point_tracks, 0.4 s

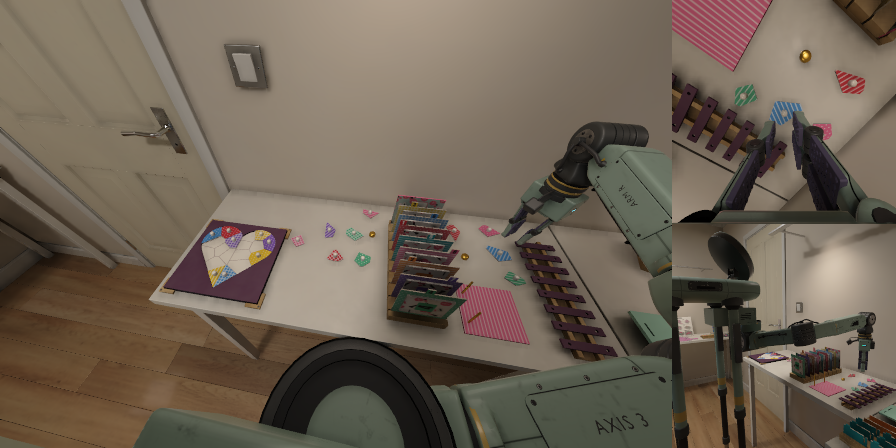R 466 25 573, -1 67 74, -43 -67 60, 21. Base. Head 10 48. Camera 539, 0 -67 -74
0: (551.1, 197.3, 0.485)
1: (524.8, 238.6, 0.561)
2: (509.8, 227.3, 0.586)
base: (0.000, 0.000, 0.000)
head: (0.175, 0.836)

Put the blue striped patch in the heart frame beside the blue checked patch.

0: (536.5, 212.7, 0.522)
1: (514.1, 249.5, 0.598)
2: (500.4, 238.4, 0.623)
